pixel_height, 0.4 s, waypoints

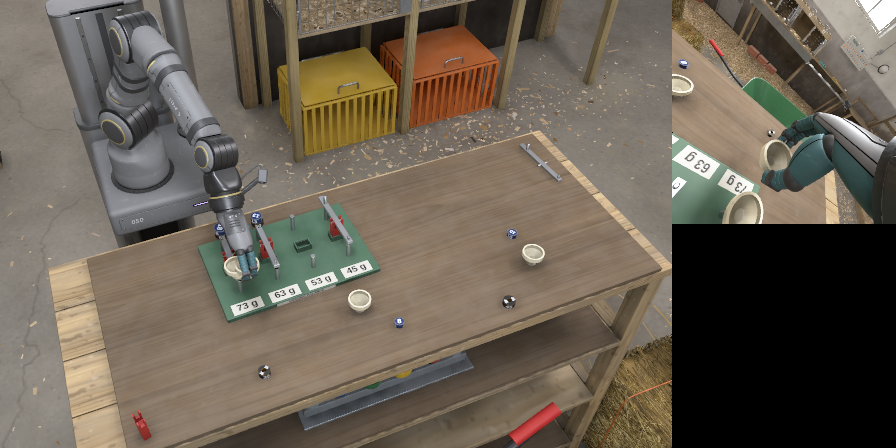R -173 1000 872, 3 100 -1, 26 -2 -96, 38, tips 13 13 104, 20 64 105, 6 64 105. Base. Camera 1160, 0 72 70, 100 1 0

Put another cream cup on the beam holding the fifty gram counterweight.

R272245127500500499485t501513498i499493499m500493498 B500500500
